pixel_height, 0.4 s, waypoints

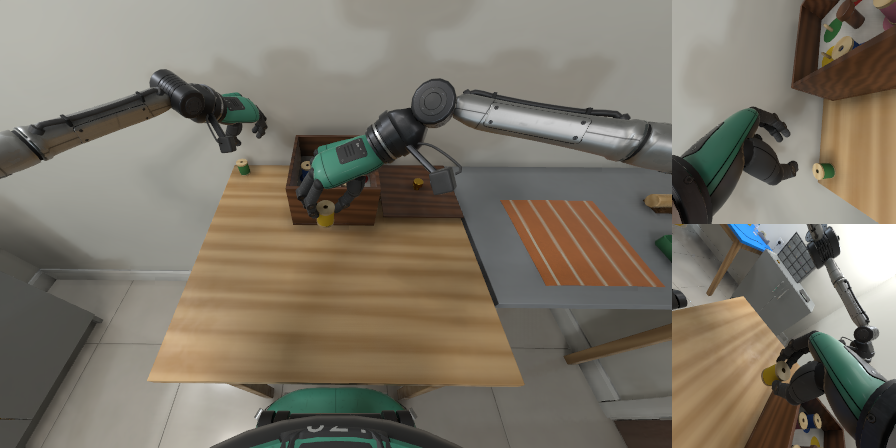R -17 327 296, -23 97 11, -95 -20 -24, 24, tips 15 27 124, 24 67 125, 6 66 125, -10 41 56, -22 41 51. L -223 361 568, -25 87 42, -75 10 -66, 39, tips 15 -20 124, 24 -74 125, 6 -74 125, -10 -40 66, -21 -39 59. Base. Head 0 45. Camera 500, 0 78 62, 100 0 0

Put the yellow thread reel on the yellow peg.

R323172176501532496485t501513497i499493498m500496499r499500500l501499501 L235145097509521492499t500500500i500500500m500500500r500500499l500500500 B500500500 E498495
